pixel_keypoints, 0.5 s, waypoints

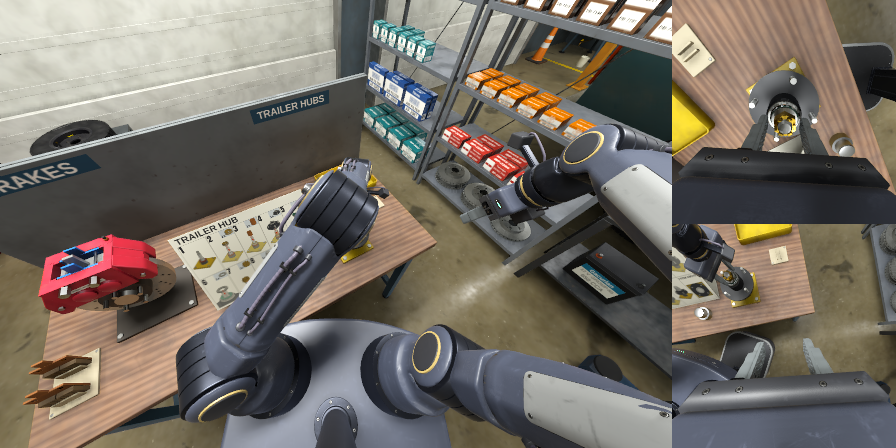R 316 -23 498, -14 27 95, 93 -31 22, 54. L 55 -11 777, 1 58 82, -13 81 -57, 45. Base. Head 0 55. Camera 779, 0 -57 -82

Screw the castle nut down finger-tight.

R692450500627490500653476500 L517459501520501510510487492 B500500500
